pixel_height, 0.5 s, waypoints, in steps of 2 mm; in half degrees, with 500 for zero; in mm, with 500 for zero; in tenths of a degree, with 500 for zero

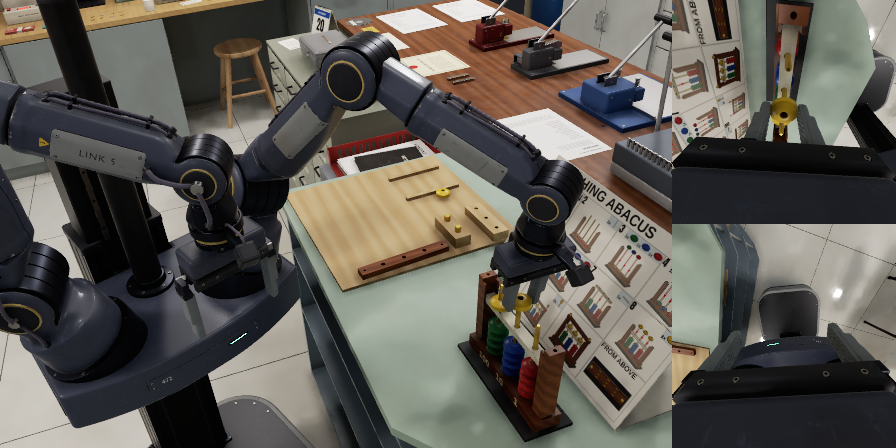R -191 573 643, 0 100 0, -77 0 -63, 110. L 237 672 730, -6 99 16, -95 -1 -32, 34. Base. Camera 1613, -5 57 82, 100 9 0

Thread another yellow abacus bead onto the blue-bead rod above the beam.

R235306520500500500500 L518317449500500500466 B500500500
